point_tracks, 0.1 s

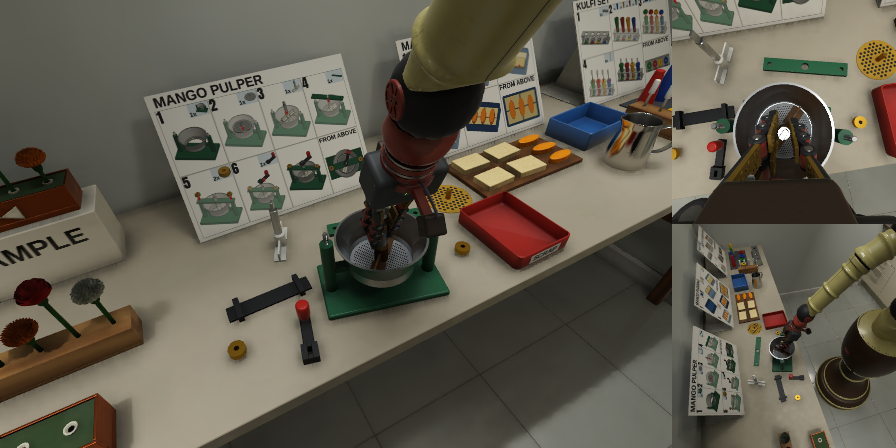R 70 9 568, -6 46 89, 94 -26 20, 15. Base. Camera 506, -7 -75 -65
0: (395.8, 187.0, 0.461)
1: (369.2, 231.4, 0.564)
2: (389.8, 225.4, 0.571)
base: (0.000, 0.000, 0.000)

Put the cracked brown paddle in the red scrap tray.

0: (395.7, 186.8, 0.461)
1: (371.2, 230.7, 0.565)
2: (387.8, 225.9, 0.570)
